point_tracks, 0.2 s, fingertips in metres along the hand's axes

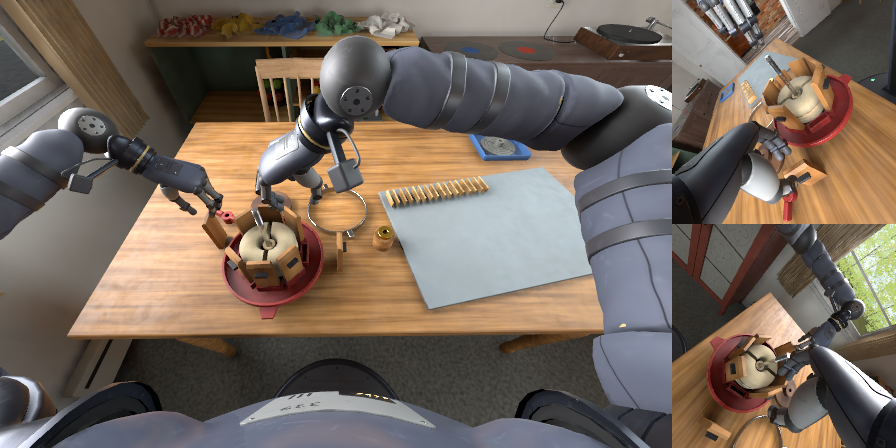R -70 -41 421, 7 43 90, -100 9 3, 45, tips 15 17 124, 24 77 126, 7 76 126, -10 40 66, -21 40 59. L -310 -32 559, 0 59 80, -100 2 -2, 30, tips 15 -25 124, 24 -69 125, 6 -70 125, -10 -40 66, -21 -39 60. Base. Camera 569, 0 -60 -80
0: (274.8, 151.1, 0.313)
1: (313.4, 197.6, 0.420)
2: (276.6, 200.9, 0.422)
3 thumb: (0.015, 0.017, 0.124)
4 index: (0.024, 0.077, 0.126)
5 middle: (0.007, 0.076, 0.126)
6 ring: (-0.010, 0.040, 0.066)
7 little: (-0.021, 0.040, 0.059)
10: (172.9, 169.2, 0.462)
11: (190.0, 209.6, 0.558)
12: (211.7, 209.1, 0.559)
13 thumb: (0.015, -0.025, 0.124)
14 index: (0.024, -0.069, 0.125)
15 middle: (0.006, -0.070, 0.125)
16 ring: (-0.010, -0.040, 0.066)
17 little: (-0.021, -0.039, 0.060)
base: (0.000, 0.000, 0.000)

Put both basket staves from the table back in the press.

0: (308.8, 164.8, 0.348)
1: (335.0, 209.6, 0.450)
2: (300.4, 211.8, 0.451)
3 thumb: (0.015, 0.016, 0.124)
4 index: (0.023, 0.077, 0.126)
6 ring: (-0.010, 0.040, 0.065)
7 little: (-0.021, 0.039, 0.059)
10: (173.0, 169.3, 0.463)
11: (190.1, 209.6, 0.558)
12: (211.6, 209.2, 0.559)
14 index: (0.024, -0.069, 0.126)
